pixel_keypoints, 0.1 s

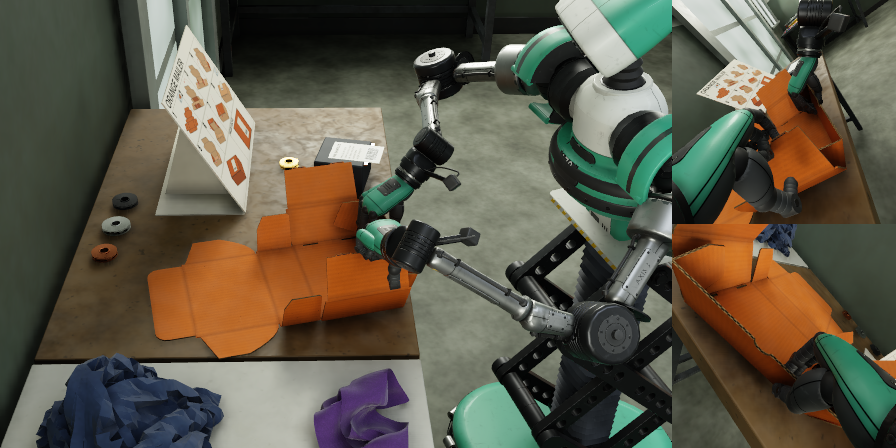R 84 39 1717, -11 86 50, -88 15 -45, 0, tips 16 40 124, 18 53 125, 5 51 124, -12 47 120, -28 50 109. L 84 72 1495, -10 62 78, 28 77 -58, 33, tips 15 -14 110, 15 -80 111, 6 -44 74, -10 -40 66, -22 -39 60. Base. Camera 1011, 1 -83 -56

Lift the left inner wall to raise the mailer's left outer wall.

R548455503544531503535534503t502528487i502482492m500496498r500498499l500500500 L566524479559605483549562484t500500500i500500500m500500501r500500500l500500501 B500500500
